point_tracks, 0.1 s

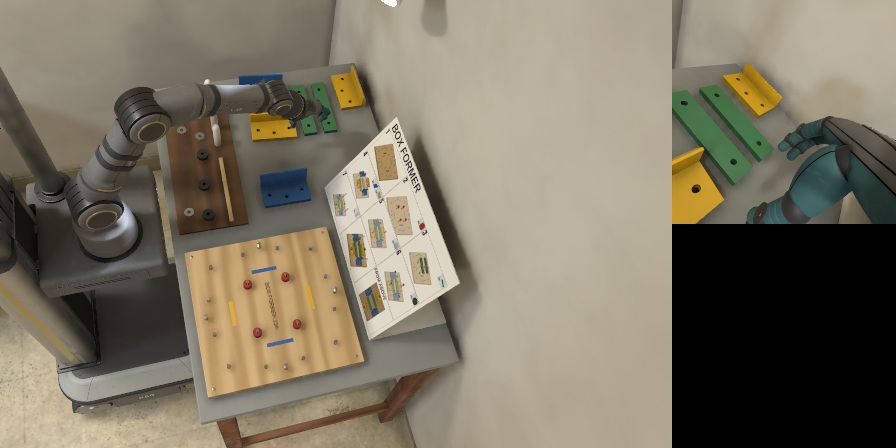R -75 -265 1593, -17 34 93, 90 -34 29, 62, tips 12 2 105, 20 76 105, 5 76 105. Base. Camera 1375, 9 -47 -88
0: (312.0, 95.1, 1.481)
1: (291.2, 124.4, 1.581)
2: (320.1, 115.1, 1.604)
3: (0.012, 0.002, 0.105)
4: (0.020, 0.076, 0.105)
5: (0.005, 0.076, 0.105)
base: (0.000, 0.000, 0.000)

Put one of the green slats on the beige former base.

0: (324.1, 81.0, 1.538)
1: (303.0, 105.4, 1.643)
2: (332.1, 99.5, 1.662)
3: (0.013, 0.002, 0.104)
